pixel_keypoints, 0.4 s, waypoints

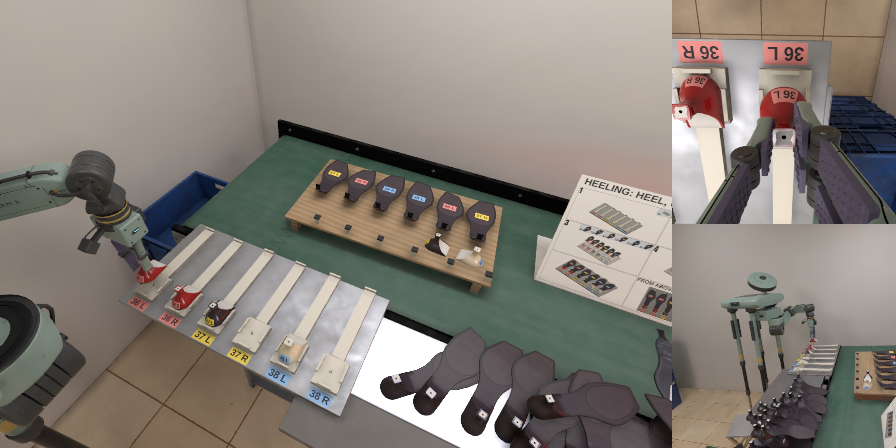R -445 86 809, -3 71 71, -91 -31 28, 15. Base. Camera 783, 3 -71 -70

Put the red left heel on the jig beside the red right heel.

R288511518312568517303562514 B500500500
